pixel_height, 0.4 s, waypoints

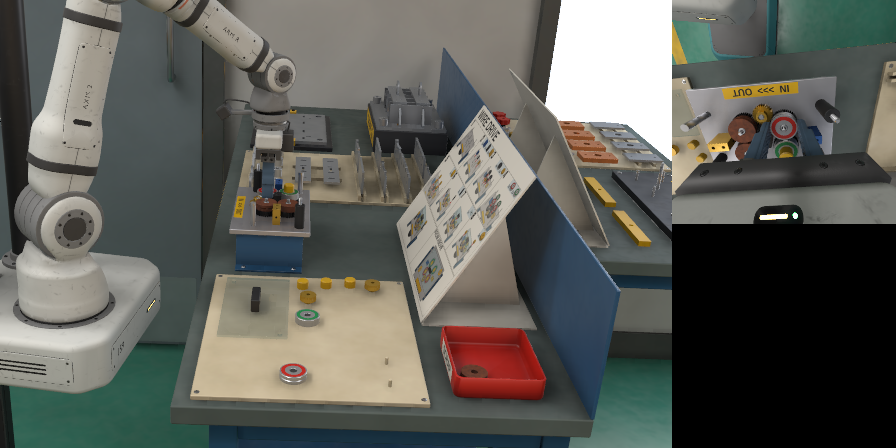R -94 588 1587, 0 100 0, -3 0 100, 37. Base. Camera 685, 2 38 92, 100 -6 0

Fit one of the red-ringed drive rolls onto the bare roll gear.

R267187096500500500515 B500500500
